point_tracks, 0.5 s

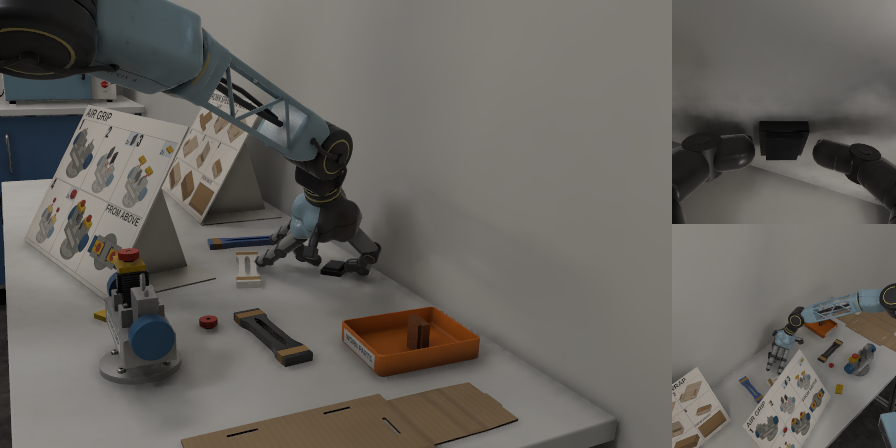R -4 74 1204, 9 69 72, -95 -16 27, 44, tips 0 -35 157, 30 126 156, 0 33 160, -30 122 159. Base. Camera 399, 2 -97 -26
0: (326.0, 218.1, 1.117)
1: (349.6, 267.9, 1.195)
2: (315.8, 261.4, 1.212)
3: (0.000, -0.035, 0.157)
4: (0.030, 0.126, 0.156)
5: (0.000, 0.033, 0.160)
6: (-0.030, 0.122, 0.159)
base: (0.000, 0.000, 0.000)

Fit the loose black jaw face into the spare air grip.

0: (324.1, 219.3, 1.118)
1: (344.9, 267.9, 1.198)
2: (319.2, 263.5, 1.211)
3: (0.000, -0.026, 0.158)
4: (0.030, 0.125, 0.157)
5: (0.000, 0.024, 0.160)
6: (-0.030, 0.124, 0.157)
